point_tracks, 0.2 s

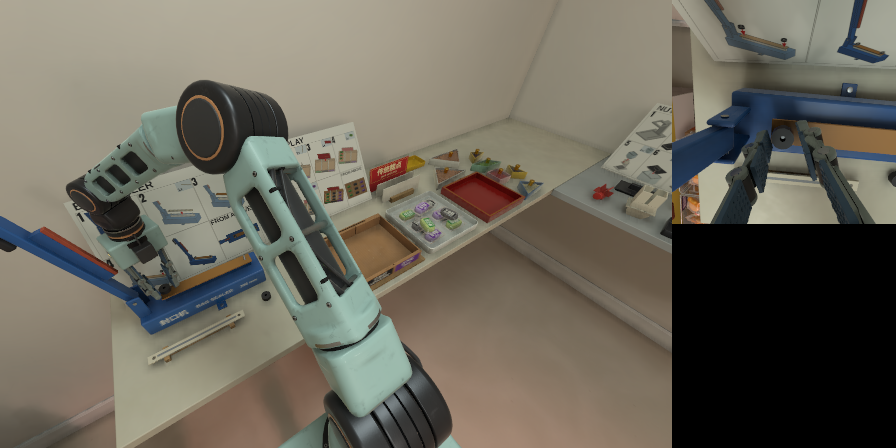R -423 149 671, -3 75 67, 60 -52 61, 33. Base. Camera 673, 0 -74 -68
0: (140.2, 250.6, 0.591)
1: (151.1, 291.2, 0.655)
2: (172.6, 276.9, 0.687)
base: (0.000, 0.000, 0.000)

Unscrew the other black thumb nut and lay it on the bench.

0: (140.2, 250.6, 0.591)
1: (149.4, 287.3, 0.663)
2: (173.7, 280.6, 0.679)
